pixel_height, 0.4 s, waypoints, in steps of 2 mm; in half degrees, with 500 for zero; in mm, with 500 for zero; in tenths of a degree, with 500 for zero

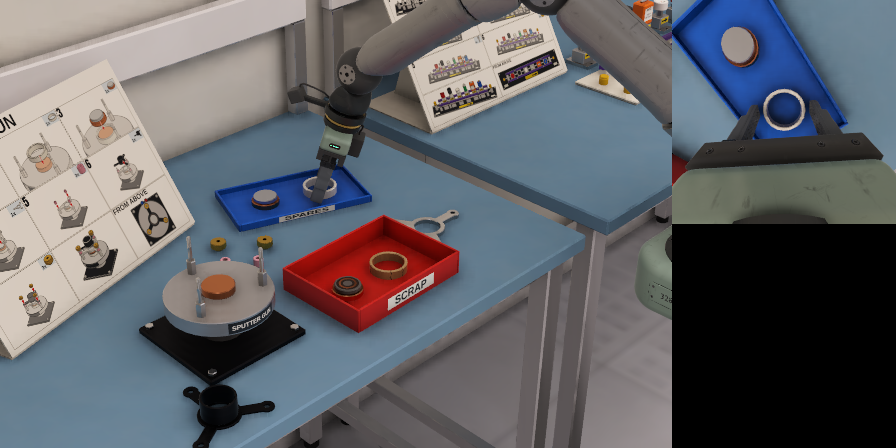R -42 930 1695, -31 95 4, 12 0 99, 72. Base. Camera 1810, -1 51 86, 100 2 0

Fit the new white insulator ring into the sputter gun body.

R320183440500500500448 B500500500
